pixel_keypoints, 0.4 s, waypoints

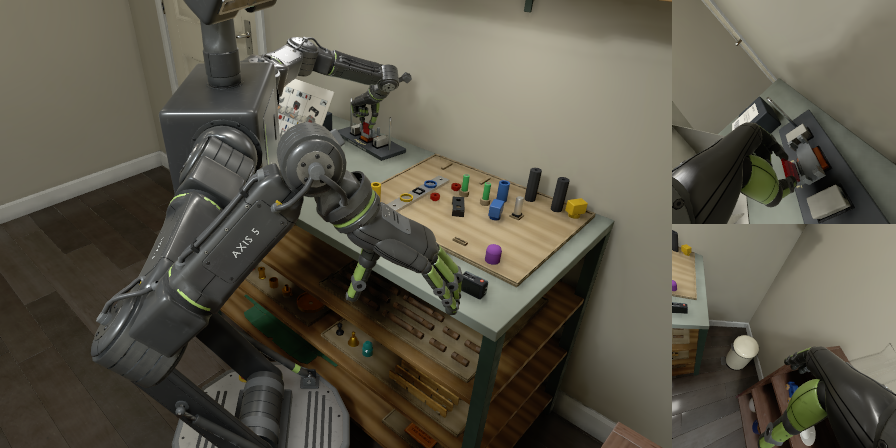R 81 87 671, 1 84 55, 100 0 -2, 96, tips 15 -12 123, 21 106 124, 4 106 125, -13 107 122, -28 104 102. L 106 -342 1816, -1 81 59, 61 47 -64, 13, tips 14 -28 124, 15 -66 125, 6 -45 63, -11 -43 56, -22 -42 51. Base. Camera 801, -1 -84 -55

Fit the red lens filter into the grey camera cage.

R568481500517601500608601500 L531300501532352503528349499t506469488i506531487m500500501r500500500l500500500 B500500500
